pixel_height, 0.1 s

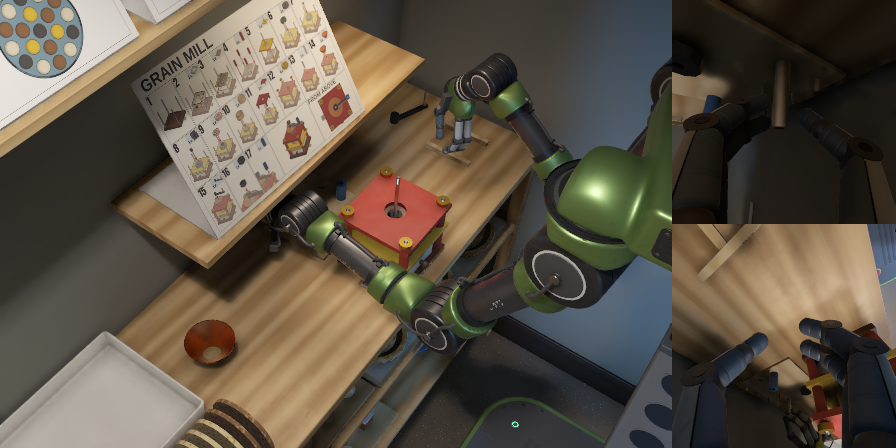R 263 1287 1361, -16 98 -8, 41 0 -91, 29, tips 0 -24 145, 12 23 146, -12 23 146. L -101 1358 1214, 6 74 67, -99 -1 11, 25, tips 0 21 146, 12 -20 147, -12 -20 147. Base. Camera 1427, 1 76 65, 100 -1 0

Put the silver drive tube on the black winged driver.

R445139140500500500499t500500500i500500500m500500500 L280211060498500499490t500496500i500504500m500504500 B500500500
